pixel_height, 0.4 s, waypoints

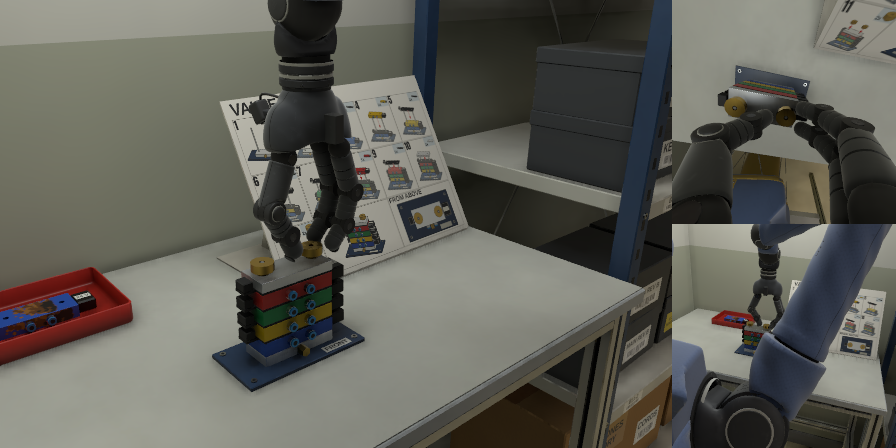R -33 283 695, 0 100 0, 68 0 73, 29, tips 0 -26 176, 15 25 178, -15 25 178. Base. Camera 427, 0 36 93, 100 0 0

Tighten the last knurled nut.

R309236144500410500499t500500500i500500500m500499500 B500500500
